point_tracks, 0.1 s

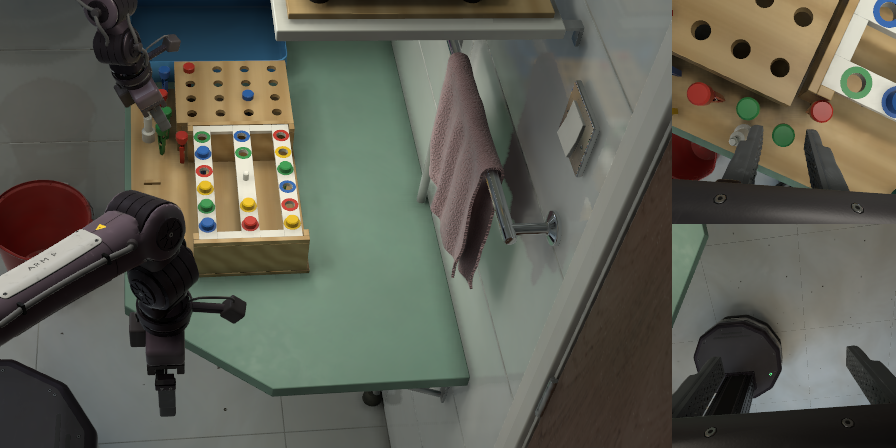R -225 195 1461, -9 65 76, 10 76 -64, 110. L -334 -204 2064, 22 51 83, 46 70 -55, 37. Base. Camera 2317, 9 -65 -76
0: (164.2, 316.3, 1.370)
1: (166.5, 328.6, 1.503)
2: (166.6, 410.9, 1.419)
10: (135.0, 75.8, 1.964)
11: (163.9, 125.1, 2.049)
12: (152.9, 105.6, 2.080)
base: (0.000, 0.000, 0.000)

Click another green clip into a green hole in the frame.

0: (163.7, 316.2, 1.370)
1: (166.2, 328.5, 1.502)
2: (166.3, 410.8, 1.419)
10: (134.1, 79.9, 1.971)
11: (159.4, 122.5, 2.066)
12: (155.5, 115.7, 2.076)
